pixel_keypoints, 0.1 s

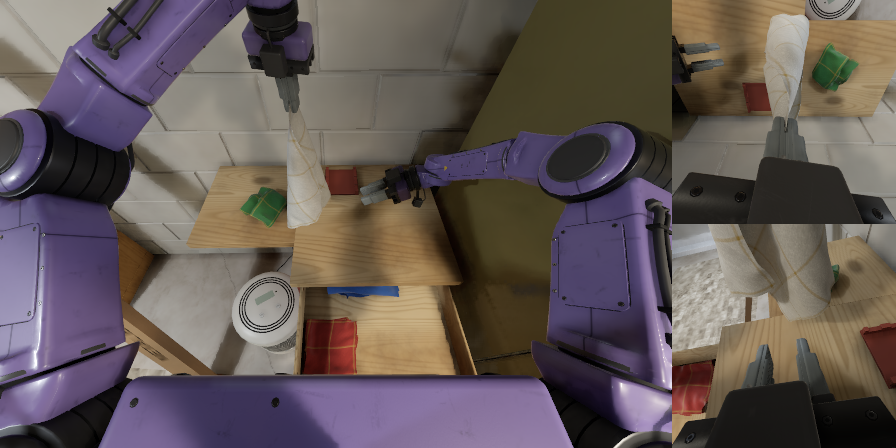R 89 -85 670, -88 28 38, 0 -81 58, 28. L -86 -237 437, 0 39 92, -99 -16 7, 2. Base. Head 0 54. Camera 1531, 0 -58 -81

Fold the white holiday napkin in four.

L440208500451317499460319500 E500499
